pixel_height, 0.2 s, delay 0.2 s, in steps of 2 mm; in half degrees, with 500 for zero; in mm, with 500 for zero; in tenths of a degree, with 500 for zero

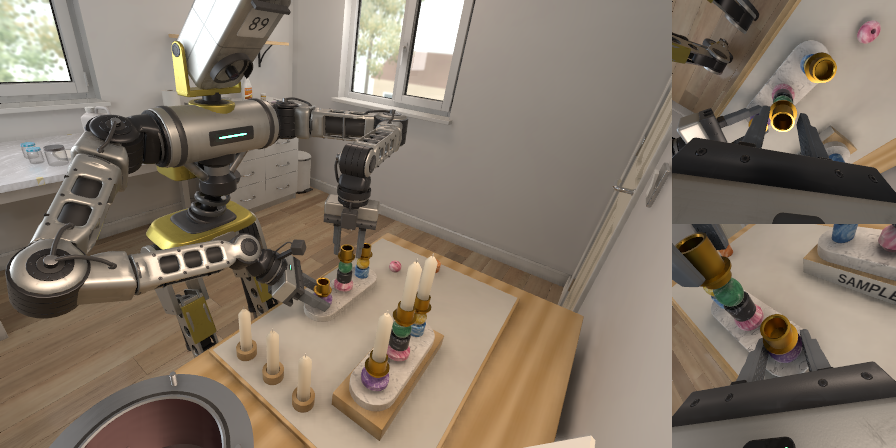R 5 503 594, 78 61 14, 17 0 -98, 45. L 58 412 653, 0 100 0, 98 0 -19, 39. Base. Camera 1372, 4 47 88, 100 -7 0

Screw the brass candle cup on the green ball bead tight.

R321297434500500500490 L347249480500442500500 B500500500
